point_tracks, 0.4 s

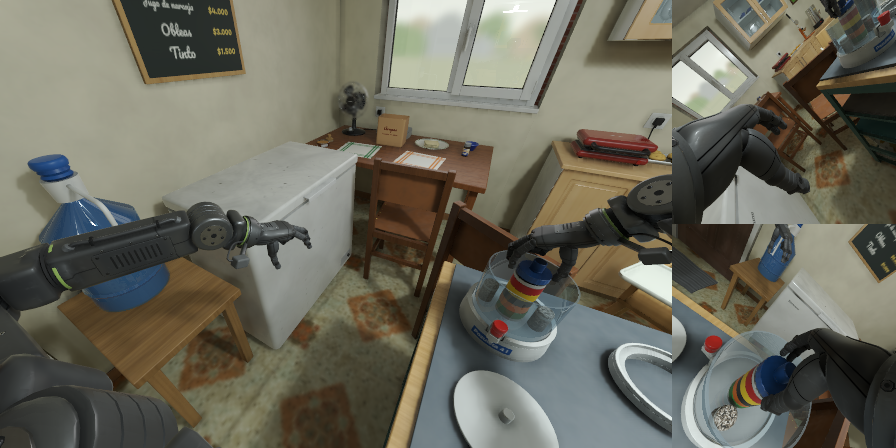R 395 90 497, 0 82 58, -83 -33 46, 60, tips 12 3 104, 20 76 106, 5 75 105, -8 34 55, -18 33 50. L -102 71 587, 25 67 70, -77 58 -28, 72, tips 12 3 104, 20 -81 105, 5 -82 105, -9 -34 55, -18 -33 50. Base. Head 30 35. Camera 558, 0 -81 -58
0: (565.3, 218.5, 0.428)
1: (557.8, 276.7, 0.479)
2: (510.1, 260.3, 0.515)
3: (0.012, 0.003, 0.104)
4: (0.020, 0.076, 0.106)
5: (0.005, 0.075, 0.105)
6: (-0.008, 0.034, 0.055)
7: (-0.018, 0.033, 0.050)
10: (269.8, 218.3, 0.503)
11: (275.4, 265.2, 0.574)
12: (307.3, 241.4, 0.600)
13: (0.012, 0.003, 0.104)
14: (0.020, -0.081, 0.105)
15: (0.005, -0.082, 0.105)
16: (-0.009, -0.034, 0.055)
17: (-0.018, -0.033, 0.050)
base: (0.000, 0.000, 0.000)
head: (0.520, 0.618)

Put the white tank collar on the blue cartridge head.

0: (565.6, 218.8, 0.428)
1: (554.8, 278.0, 0.476)
2: (514.7, 259.7, 0.518)
3: (0.012, 0.005, 0.104)
4: (0.020, 0.069, 0.106)
5: (0.005, 0.066, 0.105)
head: (0.519, 0.619)
